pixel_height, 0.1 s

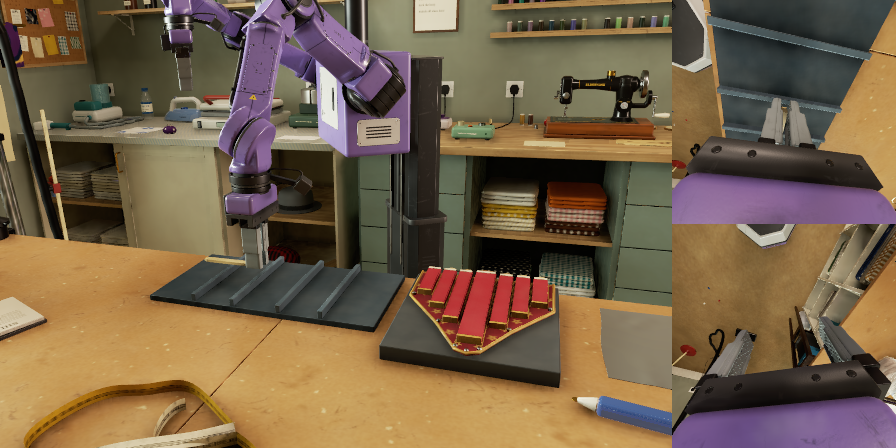R -363 94 1404, 0 100 0, 23 0 -97, 94. L -146 355 904, 0 100 0, -34 0 -94, 11. Camera 408, -1 31 95, 100 3 0

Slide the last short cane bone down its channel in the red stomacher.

R185083314 L256254062500500500489
